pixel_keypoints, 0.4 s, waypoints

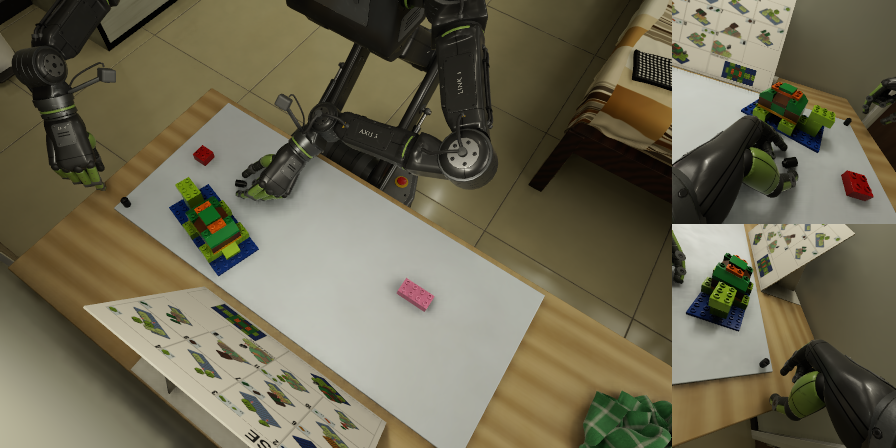R -475 -97 946, -3 46 89, 29 85 -44, 19, tips 15 23 124, 15 70 126, 6 44 74, -10 40 66, -22 39 60. L -195 -87 1000, -79 17 58, 15 -87 47, 20, tips 15 -23 124, 15 -71 126, 6 -43 74, -10 -40 66, -22 -39 59. Base. Camera 877, 3 -46 -89

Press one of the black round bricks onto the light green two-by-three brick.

R237372500264417498266437501t500500500i500500500m499500500r500500500l500500500 L447419505408430503404449506t500500500i500500500m500500500r500500499l500500500 B500500500
